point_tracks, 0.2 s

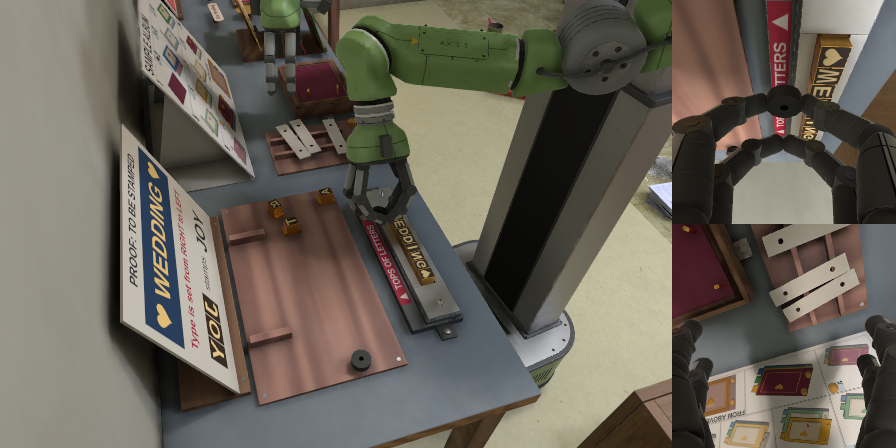R -98 -302 955, -1 69 73, -2 73 -69, 126, tips 18 -74 147, 18 74 147, -18 74 147, -18 -74 147. L 75 -15 797, 11 93 34, 96 -19 21, 21, tips 19 18 146, 18 -19 146, -18 -7 142, -18 6 142. Base. Camera 633, 1 -69 -72
0: (279.5, 3.9, 0.868)
1: (287.5, 48.3, 1.005)
2: (280.4, 86.8, 0.905)
3: (0.018, -0.074, 0.147)
4: (0.018, 0.074, 0.147)
5: (-0.018, 0.074, 0.147)
6: (-0.018, -0.074, 0.147)
10: (375.6, 140.2, 0.756)
11: (393.7, 211.6, 0.801)
12: (369.7, 216.4, 0.792)
13: (0.019, 0.018, 0.146)
14: (0.018, -0.019, 0.146)
15: (-0.018, -0.007, 0.142)
16: (-0.018, 0.006, 0.142)
base: (0.000, 0.000, 0.000)

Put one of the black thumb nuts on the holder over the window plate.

10: (378.1, 123.7, 0.790)
11: (391.5, 193.7, 0.834)
12: (376.9, 196.5, 0.828)
13: (0.018, 0.007, 0.142)
14: (0.019, -0.002, 0.139)
15: (-0.018, -0.003, 0.141)
16: (-0.018, 0.003, 0.140)
